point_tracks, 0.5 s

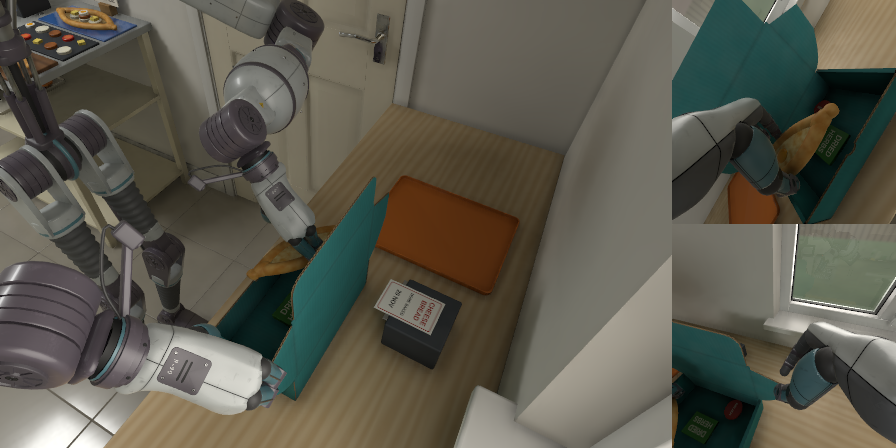R -101 176 542, 16 30 94, 88 38 -27, 6, tips 22 39 153, 24 76 154, 9 54 90. L -61 43 830, 22 51 83, -64 -57 52, 46, tips 21 -13 154, 22 -103 155, 9 -56 80. Base. Camera 783, 3 -68 -74
0: (212.5, 364.9, 0.429)
1: (245.3, 359.5, 0.545)
2: (262.5, 369.2, 0.538)
3: (0.022, 0.039, 0.153)
4: (0.024, 0.076, 0.154)
5: (0.009, 0.054, 0.090)
10: (282.9, 212.1, 0.730)
11: (292.5, 235.3, 0.847)
12: (313.4, 256.3, 0.813)
13: (0.021, -0.013, 0.154)
14: (0.022, -0.103, 0.155)
15: (0.009, -0.056, 0.080)
base: (0.000, 0.000, 0.000)

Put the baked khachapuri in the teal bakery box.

0: (212.0, 364.7, 0.429)
1: (243.2, 358.2, 0.546)
2: (264.1, 369.9, 0.537)
3: (0.021, 0.035, 0.154)
4: (0.023, 0.081, 0.155)
5: (0.009, 0.054, 0.093)
10: (265.1, 246.7, 0.684)
11: (275.5, 268.5, 0.797)
12: (295.8, 283.8, 0.775)
13: (0.021, -0.019, 0.154)
14: (0.021, -0.098, 0.155)
